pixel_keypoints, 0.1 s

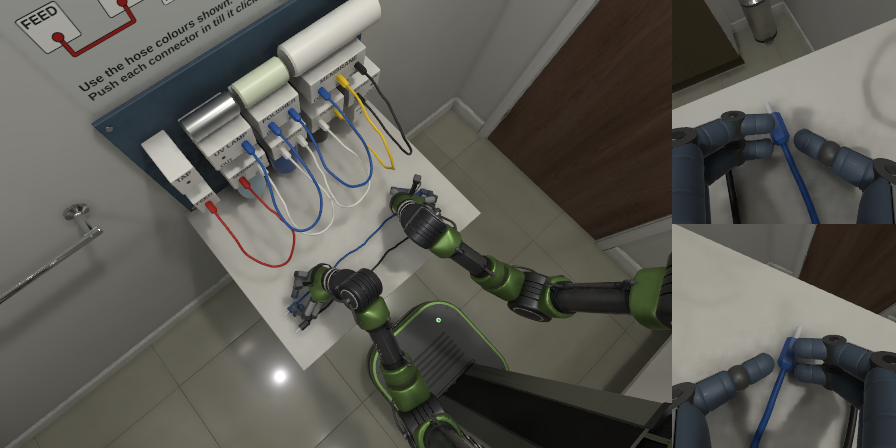R 234 -91 1044, 41 -35 84, 90 32 -31, 15, tips 0 -16 129, 12 15 131, -12 15 130. L -110 206 949, -64 54 55, -28 -83 48, 15, tips 0 17 130, 12 -16 131, -12 -15 130. Base. Camera 991, 2 -29 -96

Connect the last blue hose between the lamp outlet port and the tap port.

R570471511573448511587454509t500500501i500500500m500500500 L484589509455611506457626510t500500500i500500500m500500500 B500500500
